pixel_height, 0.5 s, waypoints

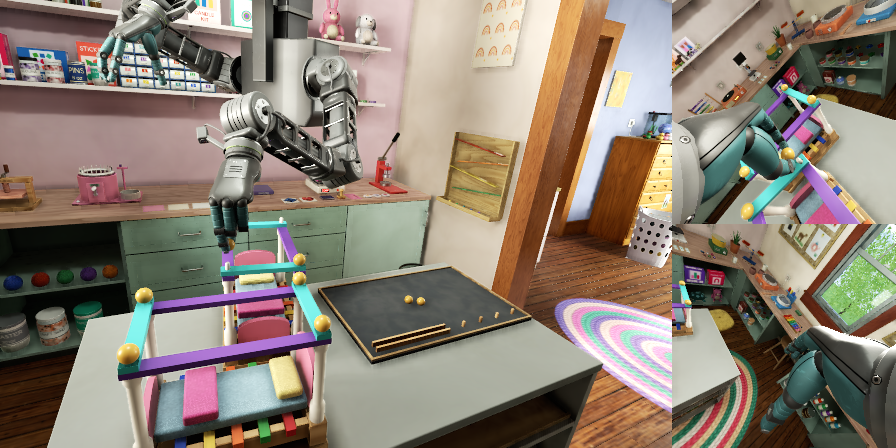R -448 -10 867, 0 100 0, -56 0 -83, 96, tips 15 -12 123, 21 106 124, 4 106 125, -13 107 122. L -164 239 550, 0 100 1, -3 -1 100, 9, tips 16 -30 124, 16 -62 125, 7 -45 64, -10 -42 57. Base. Camera 507, 2 34 94, 100 -6 0

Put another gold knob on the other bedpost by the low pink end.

L226250251499500500491t501493498i501506498m500500500r500500500 B500500500
